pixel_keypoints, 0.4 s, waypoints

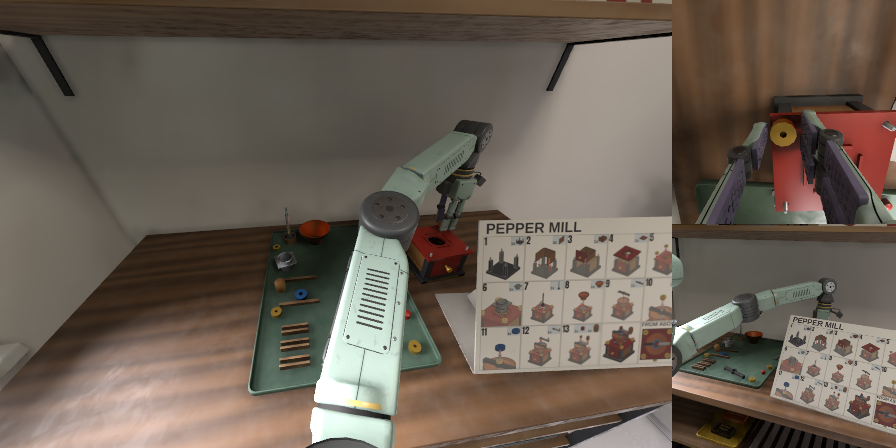R 329 -10 683, 0 83 56, 21 55 -81, 33. Base. Camera 494, 0 -82 -57

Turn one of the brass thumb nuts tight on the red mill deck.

R618439500597491482615497519 B500500500
